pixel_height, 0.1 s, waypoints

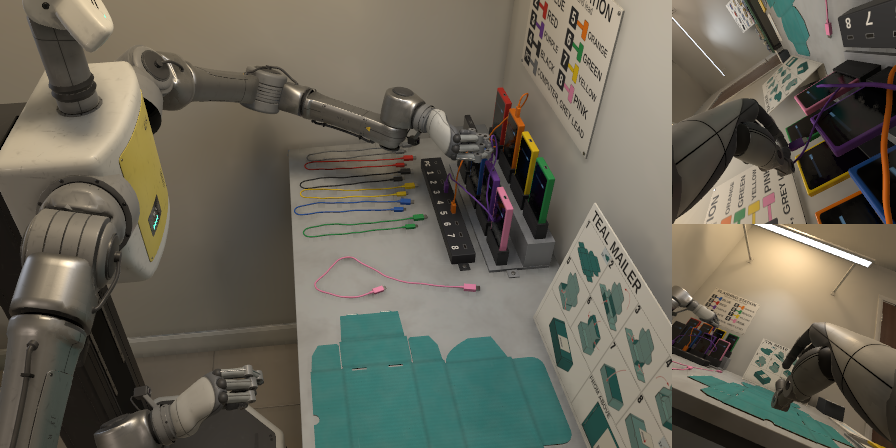R -173 931 663, 81 45 37, 47 -88 3, 9, tips 17 33 122, 18 68 124, 7 47 81, -11 44 71. L 306 798 1172, 99 10 -8, 8 0 100, 0, tips 19 -45 122, 20 -59 122, 7 -49 68, -11 -46 60. Base. Camera 1025, -3 65 76, 100 4 0

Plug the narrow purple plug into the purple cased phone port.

R257386094500500500501t500500500i500500500m500500500r500500500 L494151213493491500501t505468480i507530476m500501501r500501501 B500500500
